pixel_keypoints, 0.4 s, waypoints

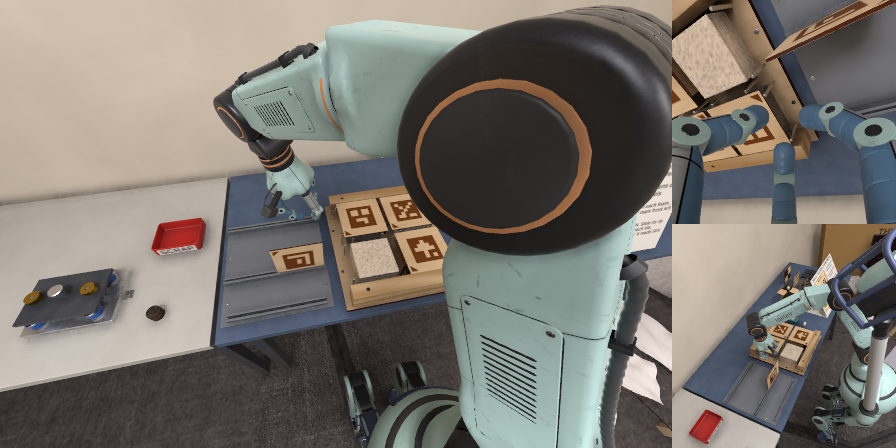R -62 -29 559, 26 57 78, -67 -47 57, 28, tips 0 -22 147, 19 11 147, -19 11 146. Base. Head -12 53. Camera 627, 0 -61 -79

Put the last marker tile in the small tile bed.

R454425436466502444458475453t500499500i500500500m500500500 B500500500 E499500
